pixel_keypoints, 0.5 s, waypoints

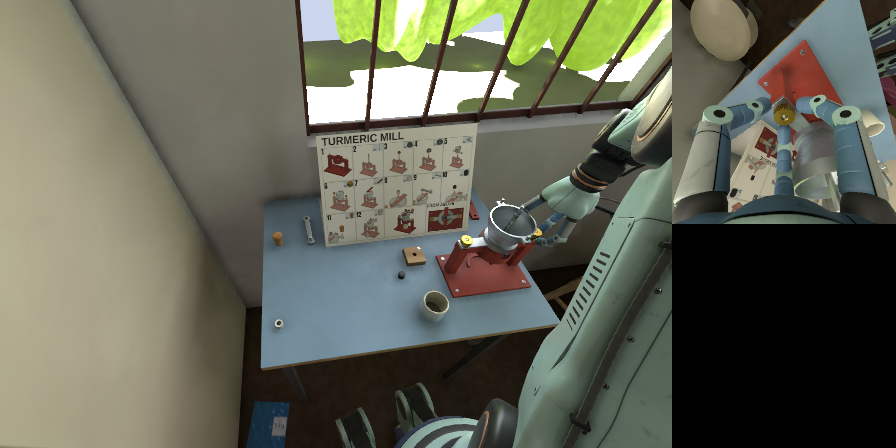R 469 17 679, -10 65 76, -87 31 -38, 34, tips 0 -25 147, 22 12 147, -21 13 147. Base. Camera 676, 0 -64 -77

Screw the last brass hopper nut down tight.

R735454500704505497693514503t500506500i494498500m504497500 B500500500
